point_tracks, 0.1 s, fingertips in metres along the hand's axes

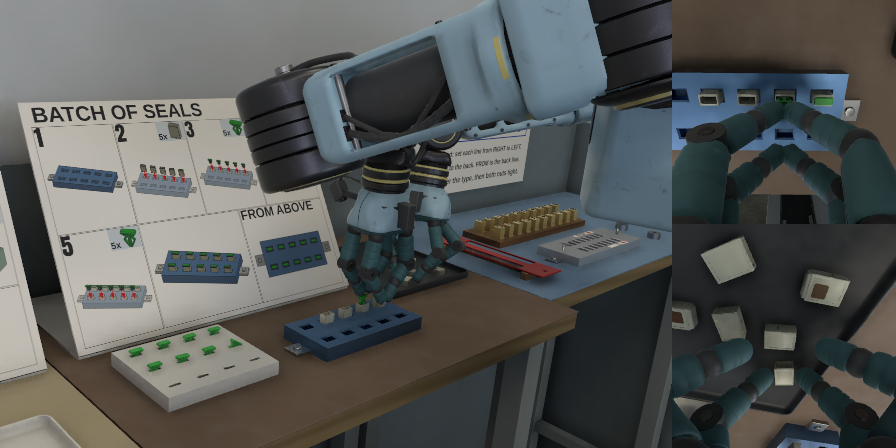R 118 71 1148, -17 98 8, 90 19 -40, 37, tips 19 -26 111, 19 27 111, -19 17 131, -19 -17 131. L 50 83 955, -8 96 28, 73 -13 67, 0, tips 19 7 131, 19 -7 131, -19 -5 130, -19 5 130. Base. Camera 394, 8 -96 -27
0: (424.5, 192.8, 1.138)
1: (393.7, 264.8, 1.159)
2: (427.9, 272.6, 1.136)
3 thumb: (0.019, -0.026, 0.111)
4 index: (0.019, 0.027, 0.111)
5 middle: (-0.019, 0.017, 0.131)
6 ring: (-0.019, -0.017, 0.131)
10: (382.4, 197.5, 0.922)
11: (378.6, 285.6, 0.962)
12: (367.9, 288.5, 0.948)
13 thumb: (0.019, 0.007, 0.131)
14 index: (0.019, -0.007, 0.131)
15 middle: (-0.019, -0.005, 0.130)
16 ring: (-0.019, 0.005, 0.130)
base: (0.000, 0.000, 0.000)

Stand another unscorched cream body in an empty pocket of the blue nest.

0: (424.4, 193.5, 1.138)
1: (393.8, 265.5, 1.160)
2: (427.7, 273.3, 1.137)
4 index: (0.019, 0.026, 0.110)
10: (382.4, 199.1, 0.922)
11: (378.5, 287.0, 0.962)
12: (367.9, 290.0, 0.949)
13 thumb: (0.019, -0.009, 0.123)
14 index: (0.019, 0.016, 0.117)
15 middle: (-0.019, 0.015, 0.118)
16 ring: (-0.019, -0.016, 0.118)
